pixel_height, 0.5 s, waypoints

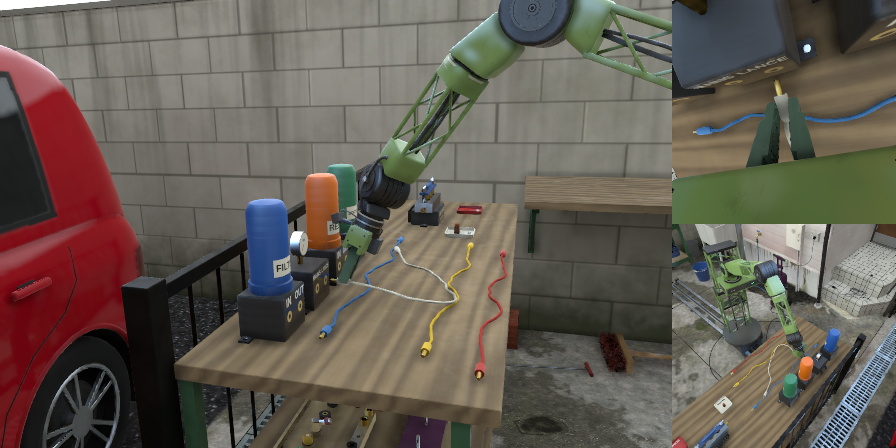R 2 450 1231, -41 91 -3, 31 17 93, 13. Base. Camera 492, -1 24 97, 100 3 0

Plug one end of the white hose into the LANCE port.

R336281041500500500487 B500500500
